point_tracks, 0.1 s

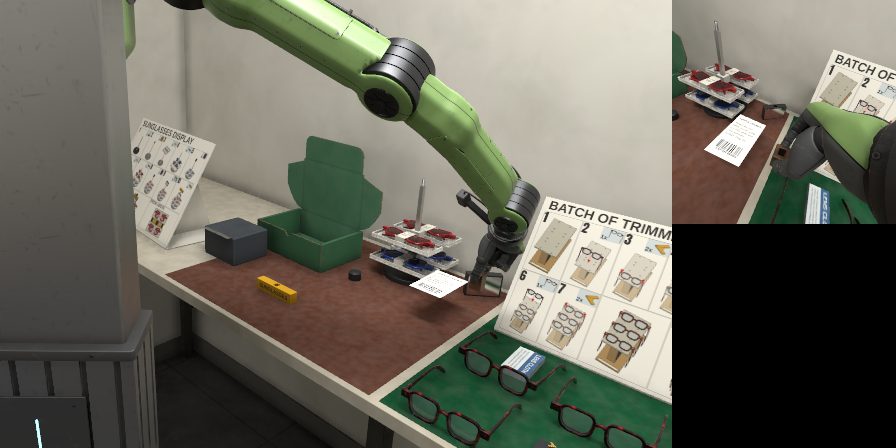R 277 96 1063, -31 81 51, 63 -23 75, 9, tips 15 29 124, 15 62 125, 7 45 63, -10 42 56. Base. Camera 578, 7 -94 -34
0: (508.4, 222.8, 1.002)
1: (475.8, 275.4, 1.052)
2: (482.4, 270.9, 1.074)
3: (0.015, 0.029, 0.124)
4: (0.015, 0.062, 0.125)
5: (0.007, 0.045, 0.063)
6: (-0.010, 0.042, 0.056)
base: (0.000, 0.000, 0.000)

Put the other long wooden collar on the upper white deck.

0: (507.9, 215.3, 1.010)
1: (475.9, 267.0, 1.062)
2: (480.0, 264.1, 1.077)
3: (0.017, 0.048, 0.118)
4: (0.018, 0.044, 0.119)
6: (-0.010, 0.041, 0.057)
